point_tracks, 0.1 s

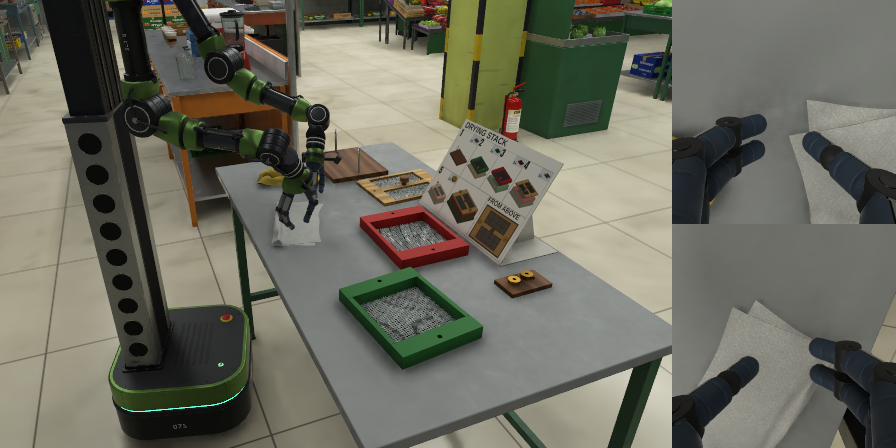R -106 -10 1477, -2 90 44, -78 26 -56, 39, tips 0 -29 146, 12 28 147, -12 28 146. L -64 -107 1740, 2 87 49, -18 49 -86, 28, tips 0 23 146, 12 -22 147, -12 -22 147. Base. Camera 746, -1 -89 -46
0: (296.5, 179.0, 1.424)
1: (305.7, 216.6, 1.494)
2: (288.2, 222.0, 1.461)
3: (0.000, -0.029, 0.146)
4: (0.012, 0.028, 0.147)
5: (-0.012, 0.028, 0.146)
10: (314.0, 156.1, 1.681)
11: (313.8, 193.5, 1.720)
12: (316.9, 187.1, 1.761)
13: (0.000, 0.023, 0.146)
14: (0.012, -0.022, 0.147)
15: (-0.012, -0.022, 0.147)
base: (0.000, 0.000, 0.000)

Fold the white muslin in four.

0: (302.2, 182.6, 1.420)
1: (309.9, 219.2, 1.494)
2: (295.6, 226.5, 1.452)
3: (0.000, -0.028, 0.145)
4: (0.012, 0.027, 0.146)
10: (317.8, 157.2, 1.678)
11: (318.7, 194.7, 1.716)
12: (318.8, 188.1, 1.758)
13: (0.000, 0.024, 0.146)
